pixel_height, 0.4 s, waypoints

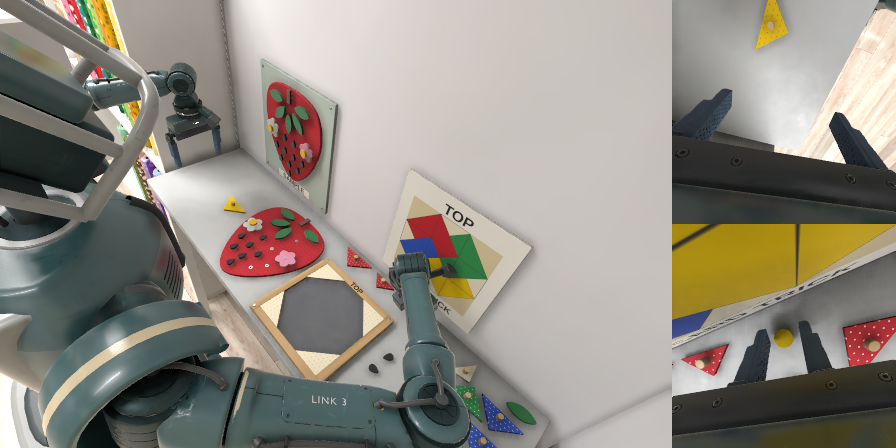R 258 715 455, 29 94 18, 52 1 -86, 34. L -333 571 822, 0 100 0, -69 0 -72, 110. Base. Camera 742, 7 70 71, 100 -9 0

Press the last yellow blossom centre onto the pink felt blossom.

R411308017500500500497 L198153172500500500500 B500500500
